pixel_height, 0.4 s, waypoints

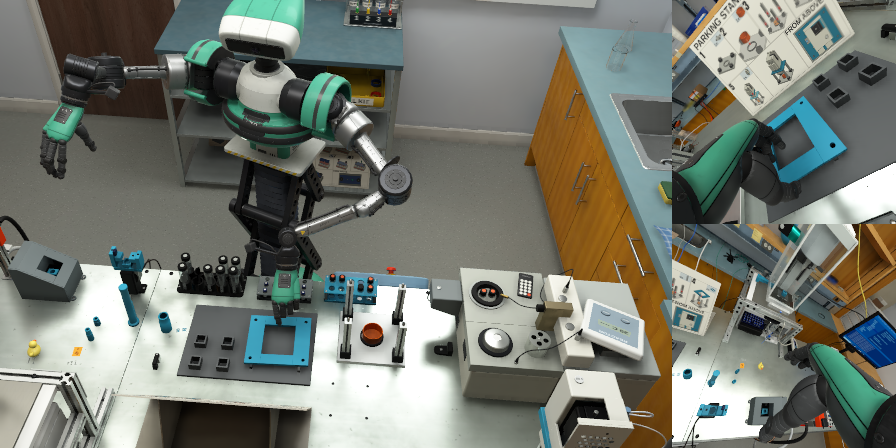R -596 965 1189, 0 100 0, -43 0 -90, 96, tips 15 -12 123, 21 106 124, 4 106 125, -13 107 122, -28 104 102. L -101 1400 1077, 1 100 0, 4 0 100, 35, tips 15 -12 124, 15 -81 126, 6 -43 74, -10 -41 66, -21 -39 60. Base. Camera 1468, 3 70 72, 100 -4 0

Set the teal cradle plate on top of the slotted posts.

R075159503 L280312063500500500499t500500500i500501500m500500500r500500500l500500500 B500500500
